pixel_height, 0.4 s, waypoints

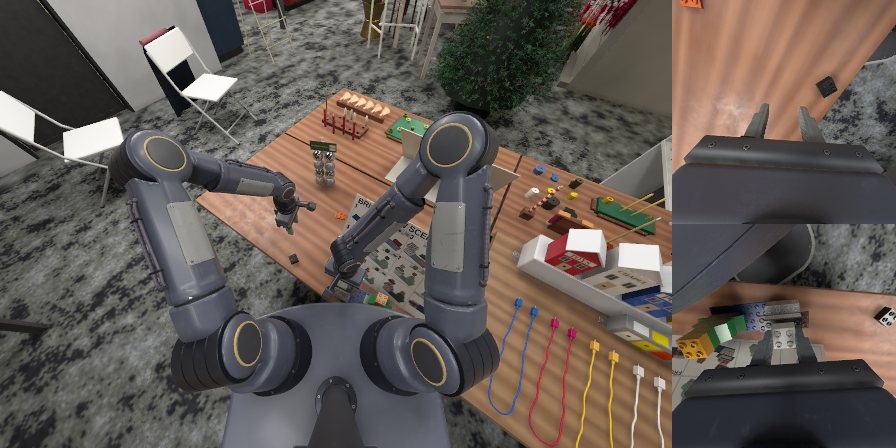R 26 717 223, 0 100 0, -90 0 44, 30. L -162 723 439, 0 100 0, -24 0 -97, 42. Base. Head 0 58. Camera 834, 0 85 53, 100 0 0

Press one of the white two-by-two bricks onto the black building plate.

R343281113500499500470 L292225111500500500500 B500500500 E500499
